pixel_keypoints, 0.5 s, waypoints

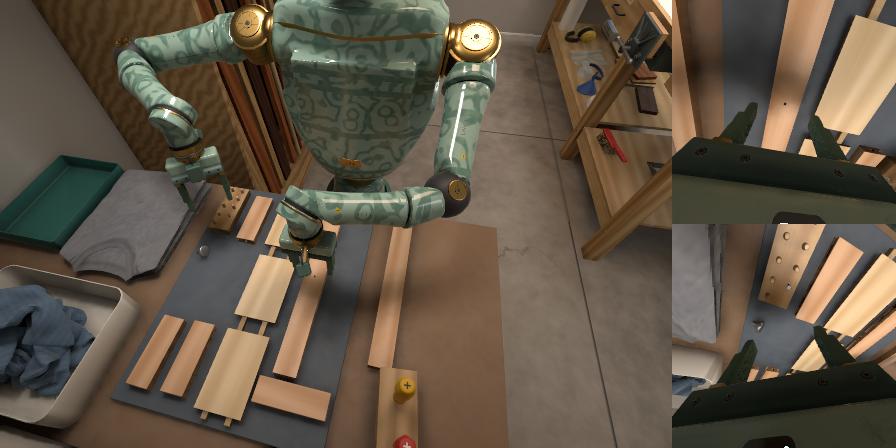R -305 -58 831, 13 76 63, 93 -31 19, 80. L -52 96 788, 5 60 80, -97 -16 18, 72. Base. Camera 1569, -3 -60 -80

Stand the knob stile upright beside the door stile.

R355397500 L473537556460571548497582551 B500500500
